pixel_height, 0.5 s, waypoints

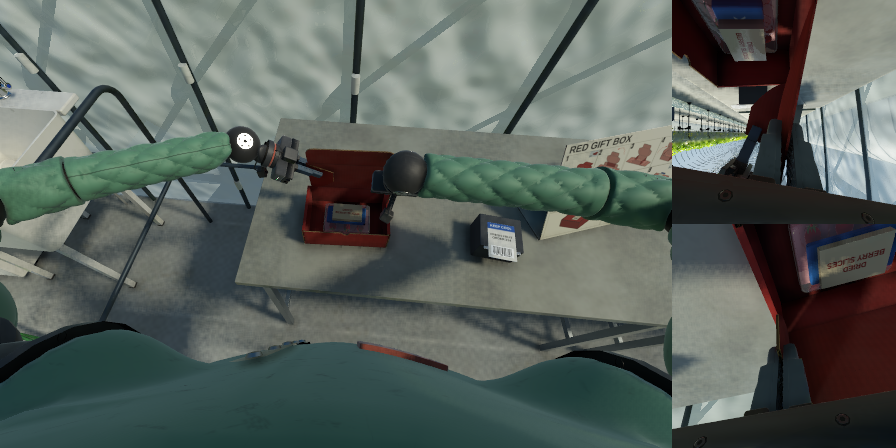R 145 646 474, 4 89 45, -99 -1 11, 2. L -50 638 534, 87 50 2, 12 -25 96, 7. Base. Head 3 60. Camera 832, 0 87 50, 100 0 0

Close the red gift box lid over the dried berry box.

R386213132558501496498 L315192164560500496493 B500500500 E499500
